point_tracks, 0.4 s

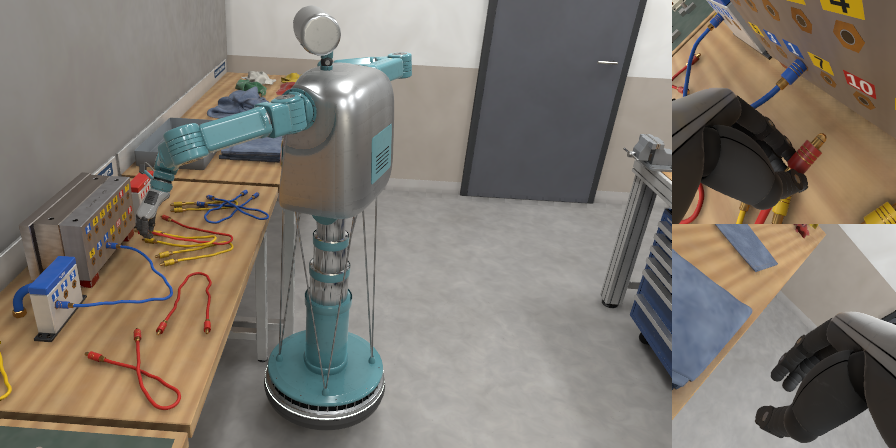R -52 -459 2407, -4 89 45, 7 -45 89, 28, tips 15 26 124, 21 68 126, 4 68 125. L -565 24 1762, -14 79 60, 25 -56 79, 6, tips 16 -35 124, 20 -59 126, 4 -54 125. Base. Camera 919, 4 -89 -45
0: (323.4, 82.8, 2.353)
1: (321.9, 113.4, 2.386)
2: (322.9, 110.3, 2.428)
3: (0.015, 0.026, 0.124)
4: (0.021, 0.068, 0.126)
5: (0.004, 0.068, 0.125)
10: (145.4, 198.6, 1.689)
11: (149.9, 228.4, 1.772)
12: (145.5, 233.4, 1.751)
13: (0.016, -0.035, 0.124)
14: (0.020, -0.059, 0.126)
15: (0.004, -0.054, 0.125)
base: (0.000, 0.000, 0.000)

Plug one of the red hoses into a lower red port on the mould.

0: (323.5, 82.8, 2.353)
1: (322.0, 113.5, 2.386)
2: (323.0, 110.3, 2.428)
4: (0.021, 0.069, 0.125)
10: (139.8, 198.2, 1.689)
11: (144.7, 228.5, 1.770)
12: (141.3, 232.3, 1.754)
13: (0.020, -0.074, 0.103)
14: (0.020, -0.031, 0.112)
15: (0.005, -0.042, 0.118)
